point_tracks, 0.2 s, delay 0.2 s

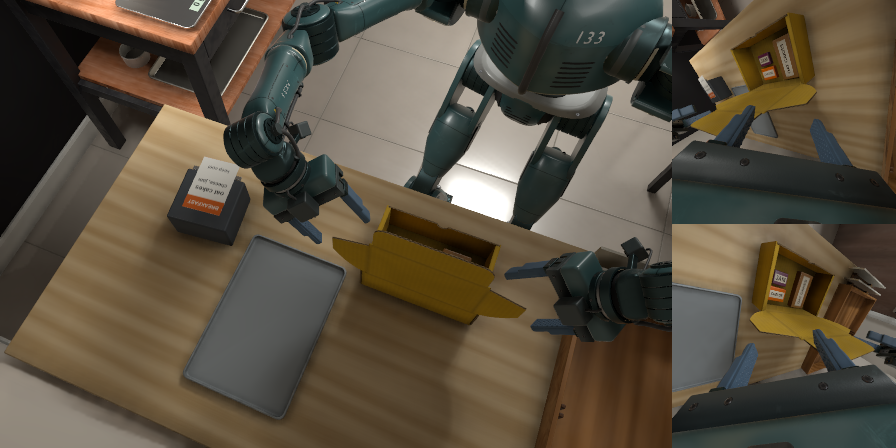R 5 1 860, 54 53 65, 84 -38 -39, 78. L 280 110 807, -50 15 85, 48 87 13, 78. Base. Camera 1014, -2 -41 -91
0: (292.2, 178.6, 0.782)
1: (312.1, 235.3, 0.880)
2: (365.2, 211.6, 0.841)
10: (602.5, 295.0, 0.705)
11: (541.7, 326.8, 0.814)
12: (512.5, 269.5, 0.801)
base: (0.000, 0.000, 0.000)

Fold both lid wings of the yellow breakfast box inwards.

0: (300.6, 187.1, 0.789)
1: (319.5, 242.4, 0.886)
2: (372.5, 219.0, 0.848)
10: (592.8, 295.2, 0.712)
11: (533.6, 326.5, 0.821)
12: (505.1, 269.4, 0.808)
